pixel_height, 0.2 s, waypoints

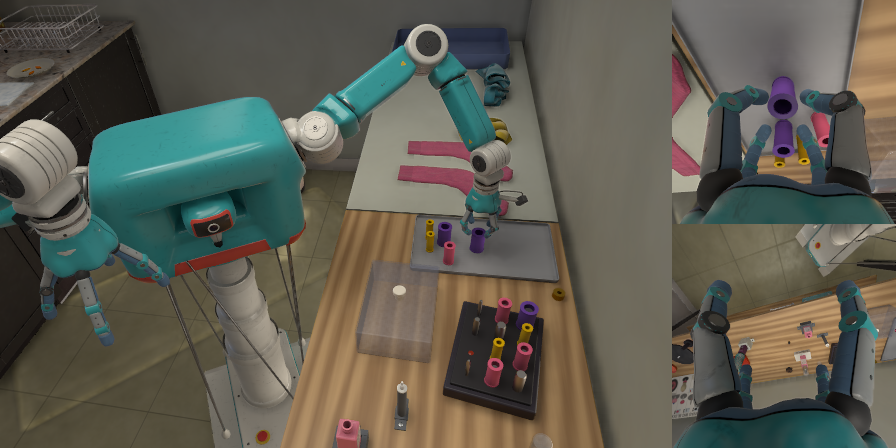R -344 483 435, 0 100 0, 95 0 32, 126, tips 0 -73 123, 72 0 123, 0 72 123, -72 0 123. L 301 884 962, 0 100 1, 42 1 -91, 49, tips 0 32 123, 31 0 123, 0 -31 123, -31 0 123. Base. Camera 969, -5 66 75, 100 8 0

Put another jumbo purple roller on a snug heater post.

R106294486500500500500 L478226083500501499499t500499500i500500500m500500500r500500500 B500500500
